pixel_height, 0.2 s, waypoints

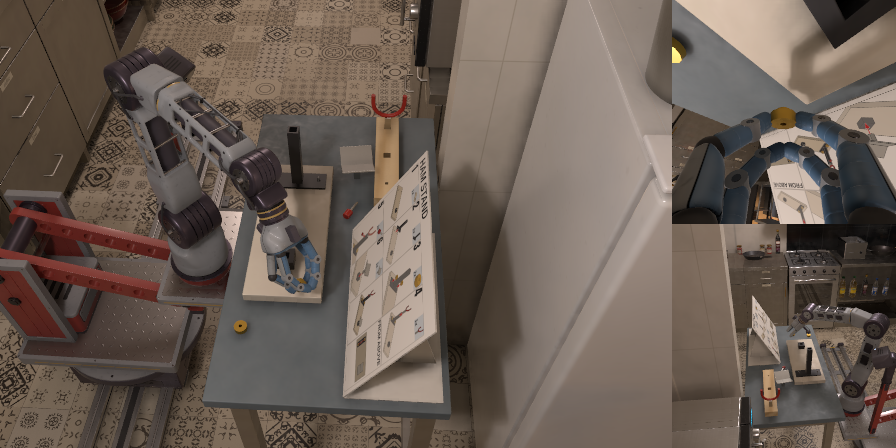R -85 1034 716, 34 81 -48, 73 9 67, 20, tips 19 -18 145, 18 18 146, -18 5 145, -18 -4 145. Base. Camera 1121, -1 76 65, 100 2 0

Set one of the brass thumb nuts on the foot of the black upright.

R297255098499489500485t500527486i500462478m500466474r500534474
